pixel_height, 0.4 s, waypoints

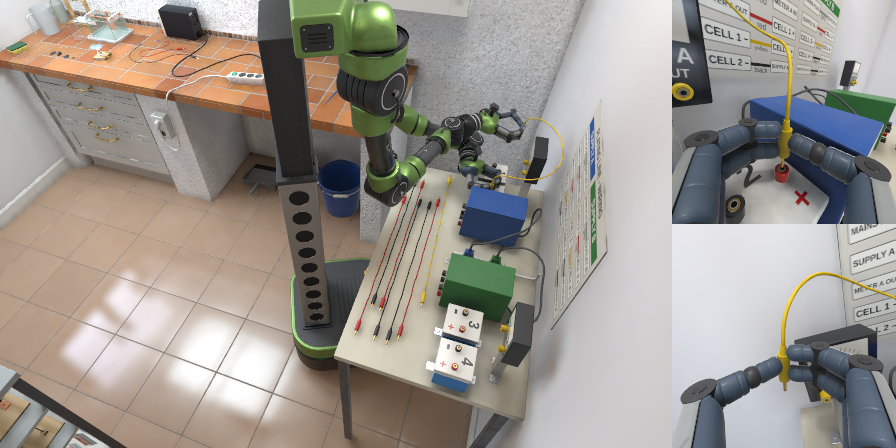R 579 892 1163, 96 3 -29, -29 20 -93, 3, tips 0 -10 128, 12 11 130, -12 10 130. L 480 1037 1033, 42 0 -91, -91 1 -42, 5, tips 0 12 127, 12 -10 129, -12 -10 129. Base. Camera 1180, -3 76 65, 100 4 0

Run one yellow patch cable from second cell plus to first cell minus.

R524126288501501499497t500513493i500486491m500487491 L491190130500500499495t500487491i500512493m500511493 B500500500
